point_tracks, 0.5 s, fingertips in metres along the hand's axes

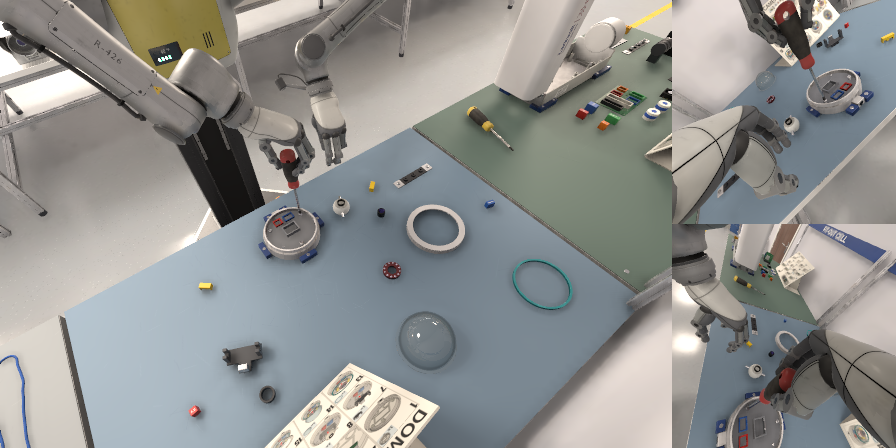R -98 -130 715, 6 57 82, 100 -4 -4, 26, tips 15 28 134, 25 70 136, 7 71 135, -11 65 132. L -22 -187 893, 4 59 81, -40 -73 55, 42, tips 14 -22 134, 26 -80 135, 7 -80 135, -11 -44 71. Base. Camera 705, -4 -59 -81
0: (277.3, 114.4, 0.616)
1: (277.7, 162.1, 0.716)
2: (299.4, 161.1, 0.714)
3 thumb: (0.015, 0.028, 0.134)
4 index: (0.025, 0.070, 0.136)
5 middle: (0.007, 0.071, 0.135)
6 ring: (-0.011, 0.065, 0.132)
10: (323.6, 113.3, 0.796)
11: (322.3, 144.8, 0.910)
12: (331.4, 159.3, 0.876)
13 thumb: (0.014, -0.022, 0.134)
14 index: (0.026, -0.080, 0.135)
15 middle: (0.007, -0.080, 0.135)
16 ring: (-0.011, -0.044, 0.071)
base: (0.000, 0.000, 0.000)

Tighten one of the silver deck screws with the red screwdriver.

0: (276.7, 108.9, 0.608)
1: (280.5, 160.1, 0.703)
2: (294.1, 154.7, 0.710)
3 thumb: (0.010, 0.046, 0.129)
4 index: (0.023, 0.059, 0.132)
5 middle: (0.007, 0.064, 0.133)
10: (323.6, 113.2, 0.796)
11: (322.3, 144.7, 0.910)
12: (331.3, 159.2, 0.876)
14 index: (0.026, -0.079, 0.135)
15 middle: (0.007, -0.079, 0.135)
